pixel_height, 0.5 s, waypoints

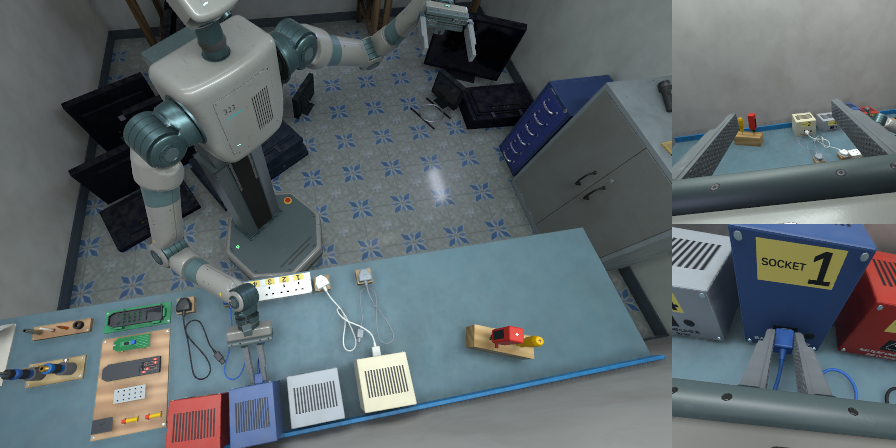R -210 1096 -17, 14 55 -82, -99 0 -17, 25. L 333 601 812, -3 7 -100, -99 -11 2, 128. Base. Camera 1150, 3 91 42, 100 -3 0

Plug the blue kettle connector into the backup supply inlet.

R257375054500500500515 L448052549500500500500 B501499500
